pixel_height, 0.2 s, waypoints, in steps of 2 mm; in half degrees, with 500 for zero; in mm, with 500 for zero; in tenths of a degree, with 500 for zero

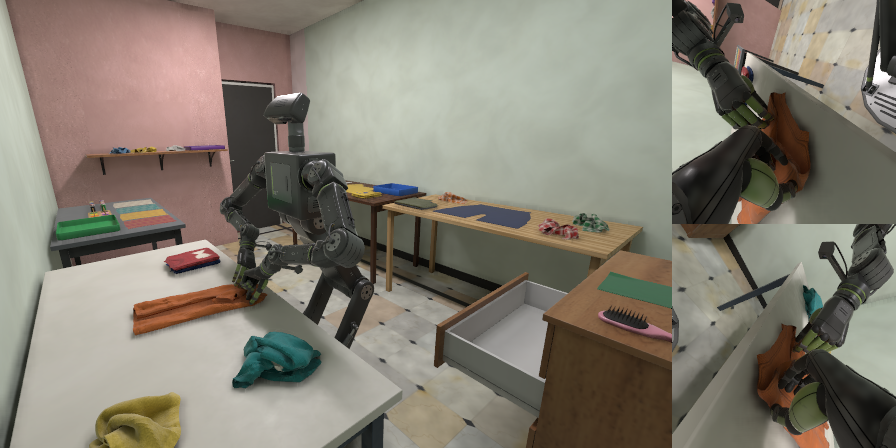R -388 574 1186, -41 86 -31, 53 -5 -84, 23, tips 15 27 124, 20 63 124, 4 66 125, -13 67 122, -28 69 109. L -321 574 1065, -41 86 -31, 54 -4 -84, 12, tips 15 -27 124, 15 -66 125, 7 -43 74, -10 -40 66, -21 -39 59. Base. Camera 1370, -1 27 96, 100 2 0

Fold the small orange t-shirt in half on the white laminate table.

R240284397502500500503t500500500i503506502m500500500r500500500l500500500 L250299396501500498501t500500500i500499500m500500499r500500500l500500500 B500500500
